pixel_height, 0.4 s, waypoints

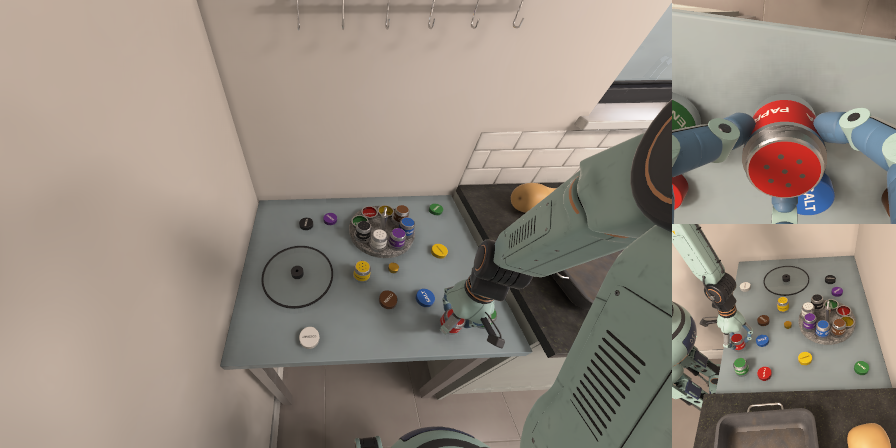R 295 634 257, 0 100 0, -94 0 35, 43, tips 0 -28 146, 25 15 146, -26 16 146. Base. Camera 692, 0 74 68, 100 0 0

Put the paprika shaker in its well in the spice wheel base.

R439289093500500500485t500525489i470482482m531482482 B500500500
